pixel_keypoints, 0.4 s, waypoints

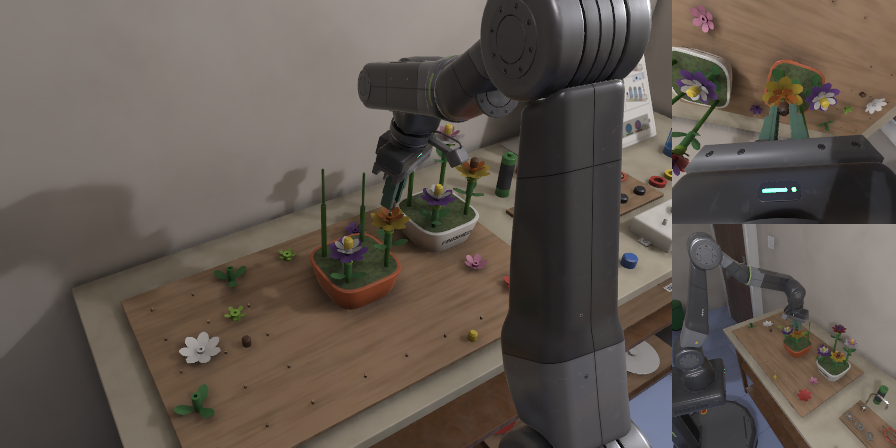R 96 -45 987, -16 71 69, -59 49 -64, 15. Base. Camera 794, 0 -80 -60

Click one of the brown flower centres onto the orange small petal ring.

R572377501557457496552464505 B500500500
